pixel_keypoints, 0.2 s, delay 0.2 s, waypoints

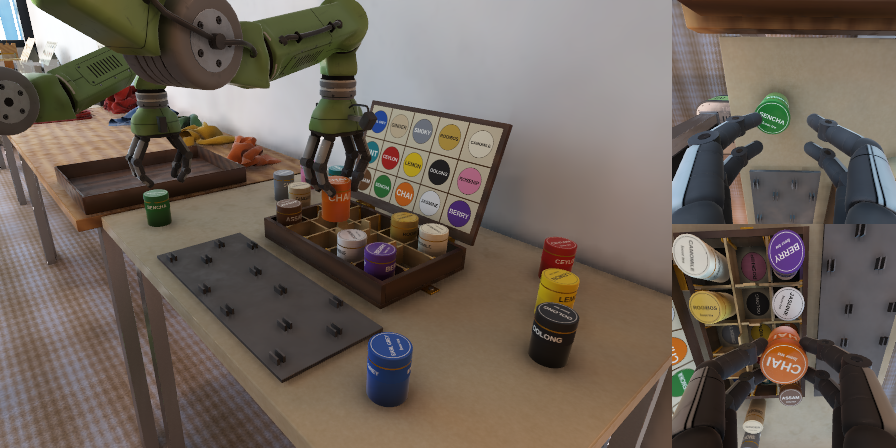R 1 -70 819, -2 92 39, -78 23 -58, 33, tips 18 -24 146, 18 25 146, -18 25 146, -18 -25 146. L -375 -102 1005, -2 92 38, 78 -23 58, 49, tips 19 33 146, 18 -32 147, -18 -33 146, -18 33 147. Base. Camera 1189, 1 -92 -39

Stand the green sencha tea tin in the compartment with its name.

R496332489505433486487439496t499510497i500485495m500484495r500515495 L315343491340422494305431491t500500500i500500500m500500500r500500500
